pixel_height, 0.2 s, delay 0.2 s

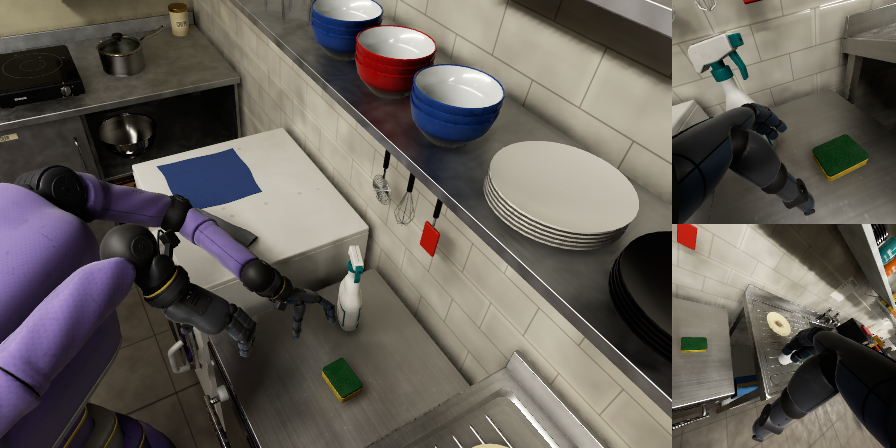R -141 673 444, 0 100 0, 97 0 -26, 83, tips 17 -11 104, 26 92 107, 7 92 107. L 13 1030 722, 25 89 -37, -83 0 -56, 83, tips 17 9 105, 26 -89 107, 7 -89 107. Camera 1167, 5 69 72, 100 -7 0

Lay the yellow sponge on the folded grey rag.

R216335494 L335353092500500500499t500500500i500500500m500500500
